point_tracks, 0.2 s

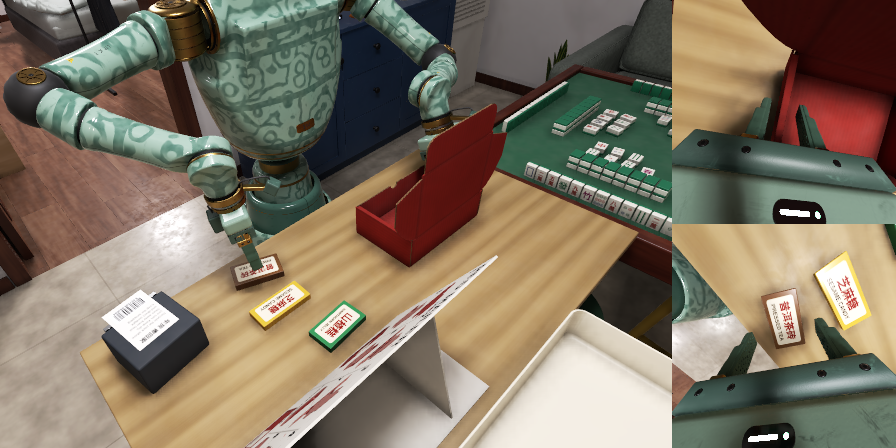R -168 48 862, 19 71 67, 36 59 -72, 82. L 272 -101 1013, 34 89 32, -74 46 -49, 36. Base. Camera 1442, -5 -76 -65
0: (228.1, 201.8, 0.781)
1: (244.0, 231.8, 0.898)
2: (255.7, 264.4, 0.825)
10: (439.1, 130.0, 0.975)
11: (445.1, 184.5, 1.000)
12: (459.9, 174.6, 1.027)
base: (0.000, 0.000, 0.000)

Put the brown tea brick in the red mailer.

0: (230.7, 213.7, 0.799)
1: (246.1, 242.1, 0.915)
2: (257.3, 273.8, 0.844)
10: (444.8, 107.7, 0.951)
11: (443.6, 164.2, 0.987)
12: (459.6, 155.4, 1.013)
